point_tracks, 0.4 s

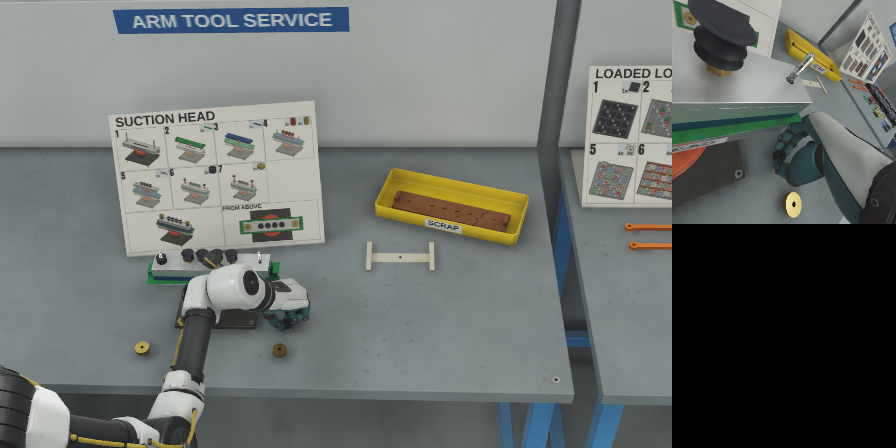R -97 188 1755, 5 71 70, 75 -49 45, 12, tips 14 33 123, 24 59 125, 6 60 124, -10 40 63, -21 39 57. Base. Camera 1379, -5 -71 -70
0: (279.2, 278.4, 1.671)
1: (278.5, 324.3, 1.748)
2: (291.0, 315.5, 1.762)
3: (0.014, 0.033, 0.123)
4: (0.024, 0.059, 0.125)
5: (0.006, 0.060, 0.124)
6: (-0.010, 0.040, 0.063)
7: (-0.021, 0.039, 0.057)
base: (0.000, 0.000, 0.000)

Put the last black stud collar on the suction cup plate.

0: (282.2, 252.1, 1.645)
1: (283.9, 298.6, 1.724)
2: (290.9, 292.3, 1.735)
3: (0.016, 0.042, 0.121)
4: (0.023, 0.053, 0.124)
5: (0.006, 0.055, 0.123)
6: (-0.009, 0.040, 0.059)
7: (-0.021, 0.039, 0.054)
